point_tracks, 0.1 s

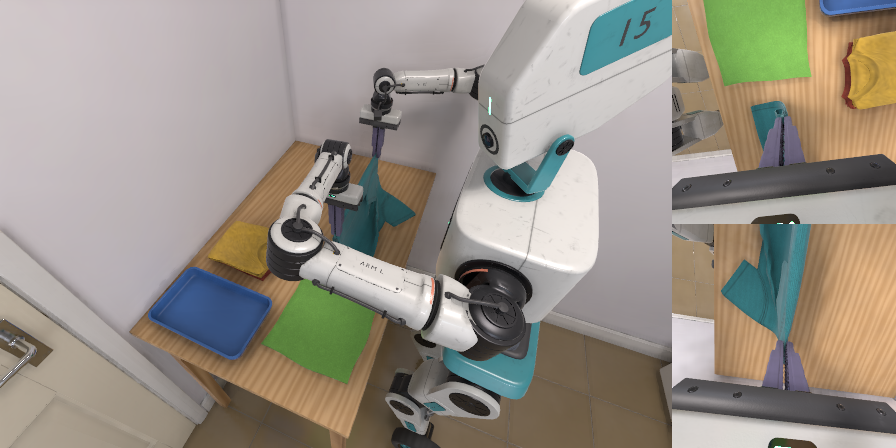R 146 -253 1189, 1 67 74, -93 -27 26, 4. L 2 17 944, 1 68 74, -93 -27 26, 3. Base. Camera 1662, -1 -68 -74
0: (378.7, 122.0, 1.100)
1: (378.9, 152.9, 1.186)
2: (372.5, 151.4, 1.192)
10: (335.3, 198.0, 0.855)
11: (332.0, 227.9, 0.947)
12: (339.6, 230.1, 0.941)
base: (0.000, 0.000, 0.000)

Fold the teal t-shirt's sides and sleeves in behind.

0: (383.7, 122.2, 1.099)
1: (383.3, 153.1, 1.184)
2: (377.8, 151.9, 1.190)
10: (340.0, 197.8, 0.855)
11: (336.7, 227.8, 0.946)
12: (343.3, 229.8, 0.941)
base: (0.010, 0.000, 0.012)
